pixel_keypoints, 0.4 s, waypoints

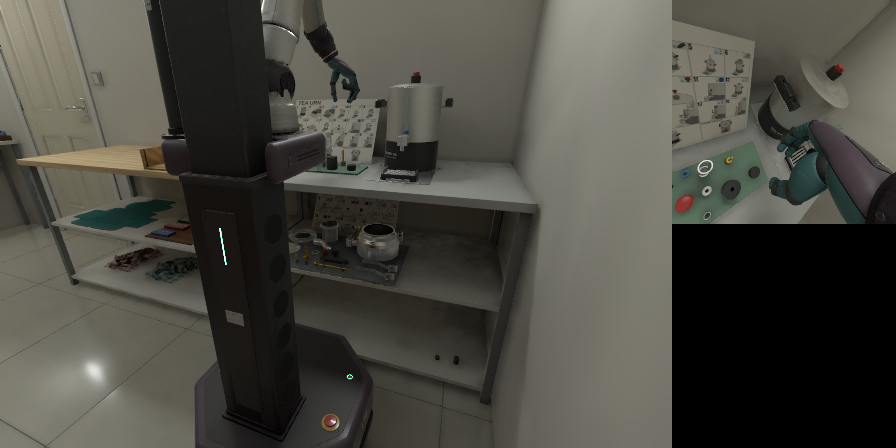R 25 -461 1150, -6 94 35, 97 -3 25, 38, tips 15 20 124, 24 73 125, 6 74 125, -10 40 66, -22 39 60. Base. Camera 1044, -2 -93 -37

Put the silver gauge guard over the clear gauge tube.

R494302595483349588499351594t500500500i500500500m500500500r500500500l500500500 B500500500
